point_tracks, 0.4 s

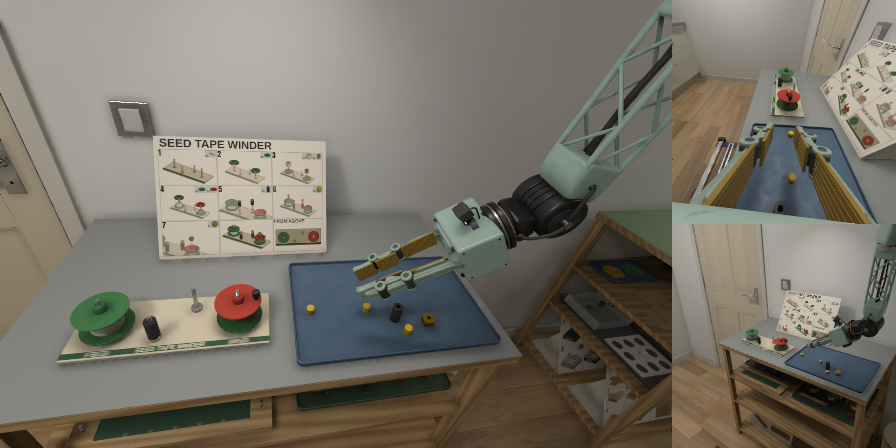R 65 109 611, -89 41 20, -8 -57 82, 42. Base. Camera 560, 10 -82 -56
0: (426.6, 254.5, 0.587)
1: (371.0, 290.8, 0.586)
2: (365.7, 268.0, 0.637)
base: (0.000, 0.000, 0.000)

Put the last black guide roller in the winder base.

0: (465.2, 264.5, 0.615)
1: (411.3, 297.9, 0.619)
2: (404.4, 275.8, 0.669)
